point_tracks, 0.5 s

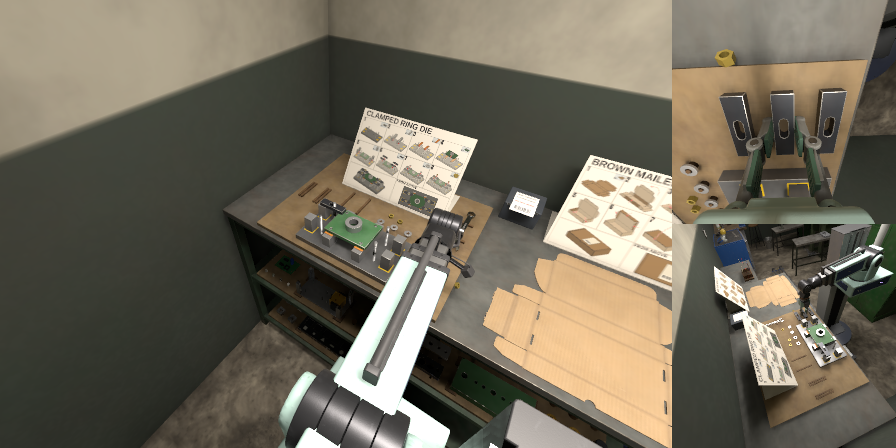R 259 166 919, 0 72 70, -58 57 -59, 26. Base. Camera 792, 0 -72 -70
0: (433.3, 253.4, 0.836)
1: (427.4, 275.0, 0.933)
2: (421.0, 285.6, 0.906)
base: (0.000, 0.000, 0.000)

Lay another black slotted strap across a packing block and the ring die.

0: (434.5, 244.6, 0.815)
1: (427.6, 268.9, 0.909)
2: (422.6, 276.9, 0.888)
